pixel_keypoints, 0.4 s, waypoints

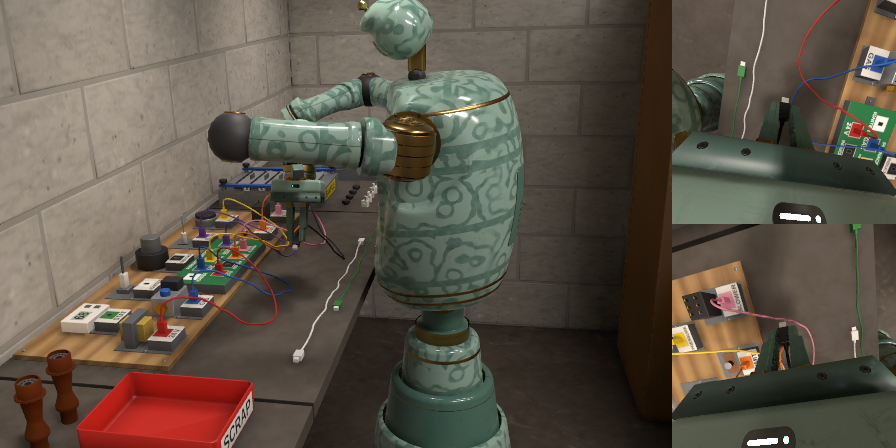R -75 -108 1962, 11 82 57, 98 2 -22, 15. L -86 26 1561, -4 100 -3, -98 -3 20, 15. Base. Camera 641, -4 -95 -31

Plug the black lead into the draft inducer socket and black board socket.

R424390469422459446429460447 L433427495432505522440506524 B500500500
